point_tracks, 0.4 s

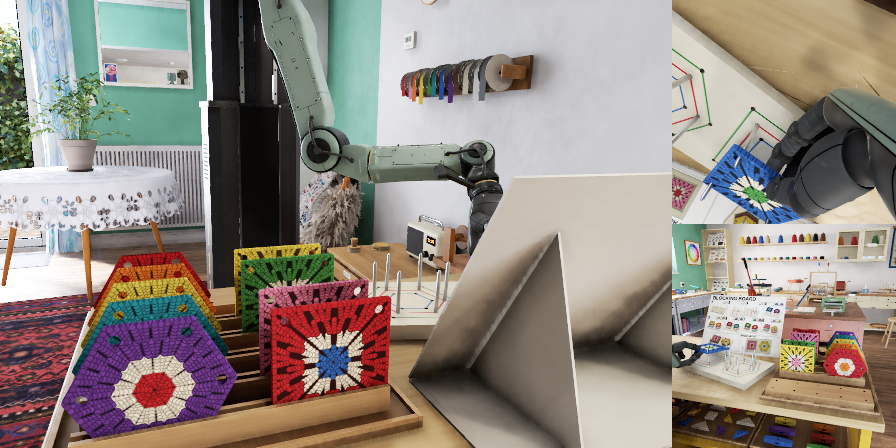R 293 59 842, 7 33 -94, -4 94 33, 2, tips 20 44 149, 31 65 150, 8 65 150, -13 51 67. Camera 304, 2 -98 -20
0: (477.9, 232.7, 0.955)
1: (502.9, 251.0, 0.839)
2: (501.0, 262.4, 0.846)
3: (0.020, 0.044, 0.149)
4: (0.031, 0.065, 0.150)
5: (0.008, 0.065, 0.150)
6: (-0.013, 0.051, 0.067)

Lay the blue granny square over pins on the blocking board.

0: (480.2, 224.1, 0.941)
1: (503.9, 255.4, 0.834)
2: (500.5, 266.7, 0.847)
3: (0.020, 0.043, 0.149)
4: (0.031, 0.066, 0.150)
5: (0.008, 0.067, 0.150)
6: (-0.013, 0.051, 0.068)
